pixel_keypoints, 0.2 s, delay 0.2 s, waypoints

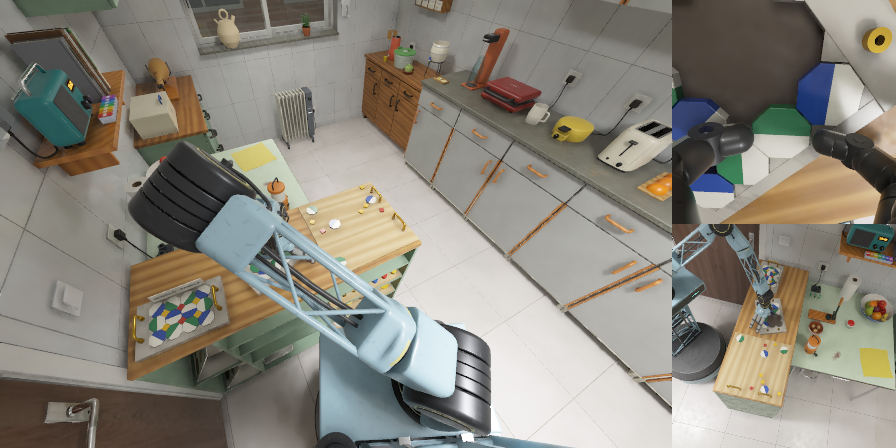R -212 137 1008, 0 61 79, 100 -4 4, 49, tips 0 -38 161, 30 117 163, 0 34 161, -30 115 165. Base. Camera 908, 0 -62 -79

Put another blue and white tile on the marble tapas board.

R446513483442540485461538485t500499500i500505496m500503503r500507495
